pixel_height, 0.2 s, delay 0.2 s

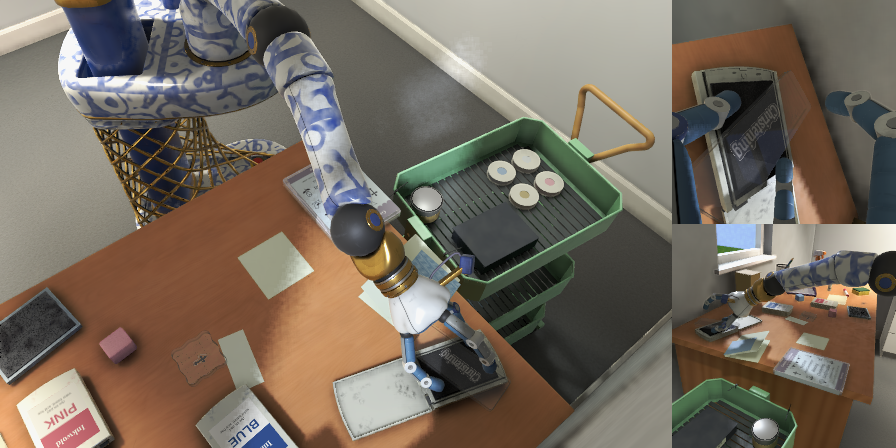R 185 765 287, 62 59 -52, -34 -40 -85, 82, tips 0 -50 147, 42 24 147, -43 25 147. Camera 819, 0 82 57, 100 0 0

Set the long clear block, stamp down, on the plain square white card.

R462362049500500500474t500511500i489494500m510494500
